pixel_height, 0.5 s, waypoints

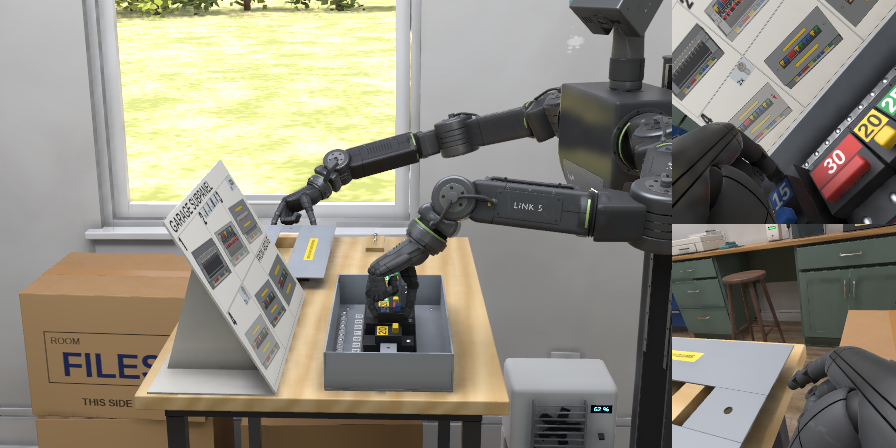R -107 600 2083, -5 67 -74, -100 0 7, 60, tips 13 -11 103, 13 88 104, 5 36 62, -9 34 56, -18 32 50. L 75 524 1342, -2 99 -14, 100 1 -6, 22, tips 13 -15 105, 12 -61 105, 5 -38 53, -8 -34 48, -18 -35 43. Base. Camera 619, 0 27 96, 100 1 0

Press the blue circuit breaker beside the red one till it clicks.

R292226018500500500499t501501500i500500500m500500500l500500500 L388306101495500499484t502478495i504523494m500500500r500500500l500499499 B500500500
